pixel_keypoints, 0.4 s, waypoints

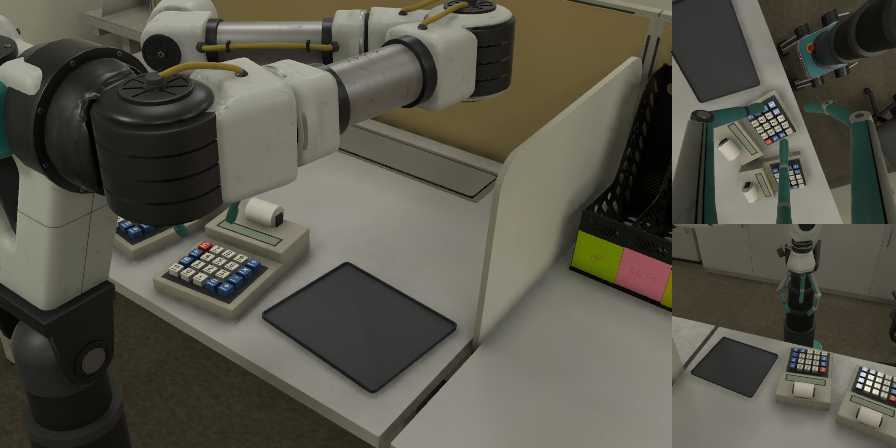R -200 -12 1143, -2 84 55, -100 -2 -1, 69, tips 0 -41 200, 36 21 200, -35 21 200. Camera 821, 1 -84 -55

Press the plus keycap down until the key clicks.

done
